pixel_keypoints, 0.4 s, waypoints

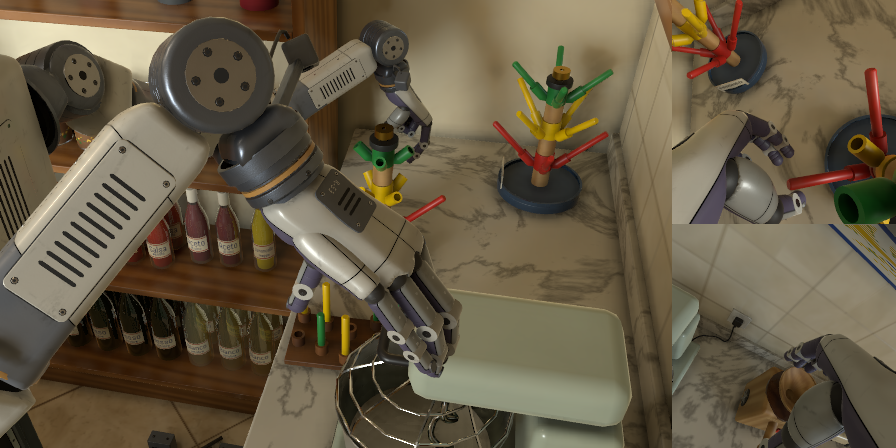R 25 73 566, 1 78 63, 93 22 -28, 96, tips 15 -12 123, 21 106 124, 4 106 125, -13 107 122, -28 104 102. L 122 -141 1429, -33 81 49, -92 -17 -34, 36, tips 15 -21 124, 23 -72 126, 6 -72 125, -10 -41 61, -22 -40 55. Base. Camera 969, -1 -78 -63

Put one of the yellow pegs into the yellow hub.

R534455500 L641348394605424420631431412t500499500i501500500m500500500r500501505l501501504 B500500500
